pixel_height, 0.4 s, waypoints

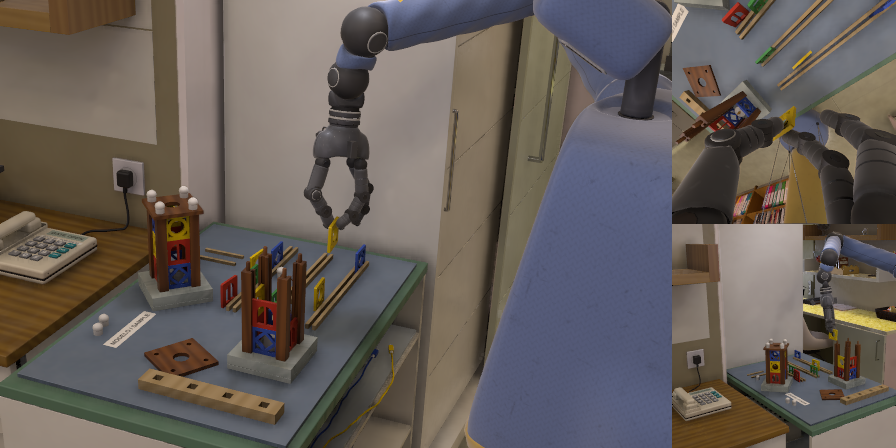R 22 691 1642, -6 98 -19, 88 14 45, 22, tips 0 -12 176, 15 57 178, -15 8 177. Base. Camera 930, 1 39 92, 100 -4 0

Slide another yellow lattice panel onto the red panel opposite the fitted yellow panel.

R316223271499501500486t500503499i500500500m500496498 B500500500
